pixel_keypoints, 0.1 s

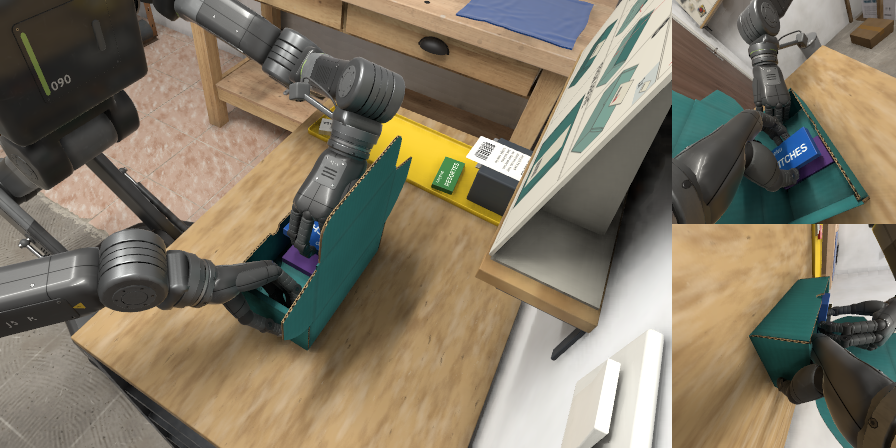R -81 143 631, 51 78 35, 50 -60 62, 5, tips 12 40 122, 20 59 125, 4 59 124, -12 58 122, -28 60 109. L -30 15 670, -3 67 74, 52 -62 59, 43, tips 14 -15 124, 23 -73 125, 6 -73 125, -10 -43 56, -22 -41 51. Base. Camera 611, 7 -63 -77

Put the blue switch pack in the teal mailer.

R393553501439655503447639498t501519492i500488496m500494498r500497498l500500500 L480451544488519531471549545t501481497i499509499m500509498r500500500l500500500 B500500500
